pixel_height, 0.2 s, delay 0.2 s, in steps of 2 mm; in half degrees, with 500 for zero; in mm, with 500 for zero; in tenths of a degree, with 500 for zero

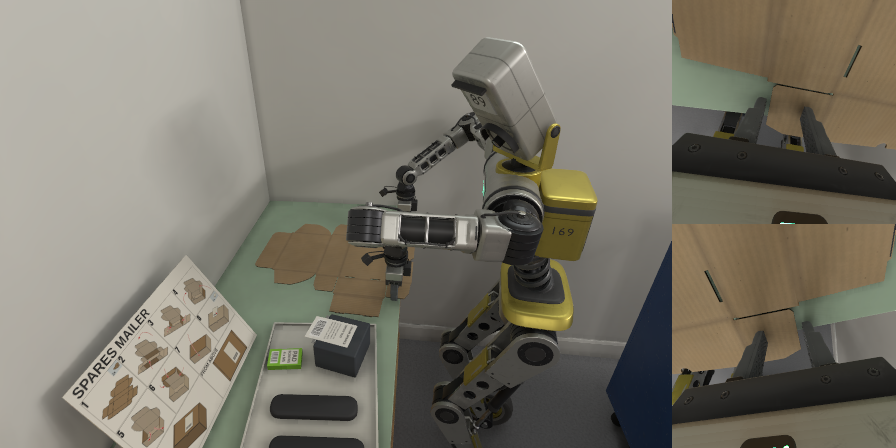R 216 844 1346, -2 100 -8, 21 9 97, 45. L 139 843 987, 2 100 9, 21 -9 97, 45. Base. Camera 1641, -3 52 86, 100 5 0

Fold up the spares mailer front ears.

R403228396501500500500 L394291396499500500500 B500500500
